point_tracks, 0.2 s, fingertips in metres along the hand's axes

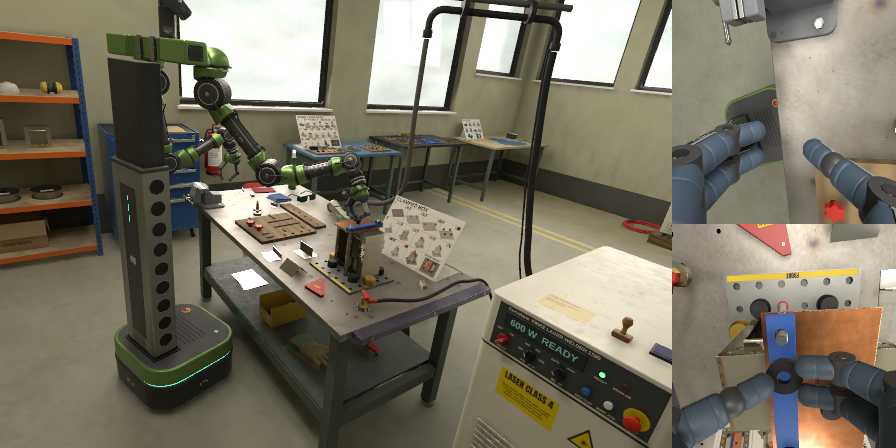R 84 -19 1714, -11 93 36, -62 -35 71, 15, tips 0 -16 129, 12 16 131, -12 17 131. L -605 -256 2270, -36 91 22, 84 20 51, 30, tips 0 24 146, 12 -23 147, -12 -23 147. Base. Camera 1617, 10 -93 -36
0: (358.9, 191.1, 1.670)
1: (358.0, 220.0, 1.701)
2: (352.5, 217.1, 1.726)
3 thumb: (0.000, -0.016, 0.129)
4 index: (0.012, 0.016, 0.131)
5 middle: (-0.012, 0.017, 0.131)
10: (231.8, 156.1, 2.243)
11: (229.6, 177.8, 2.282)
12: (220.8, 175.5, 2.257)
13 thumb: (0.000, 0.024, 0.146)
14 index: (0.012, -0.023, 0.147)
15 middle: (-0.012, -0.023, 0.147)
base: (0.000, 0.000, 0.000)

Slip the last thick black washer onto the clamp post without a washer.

0: (355.8, 192.4, 1.663)
1: (354.1, 220.9, 1.699)
2: (350.9, 219.2, 1.714)
3 thumb: (0.000, -0.006, 0.123)
4 index: (0.012, 0.007, 0.126)
5 middle: (-0.012, 0.010, 0.128)
10: (231.7, 156.1, 2.243)
11: (229.6, 177.8, 2.283)
12: (220.8, 175.4, 2.257)
15 middle: (-0.012, -0.023, 0.146)
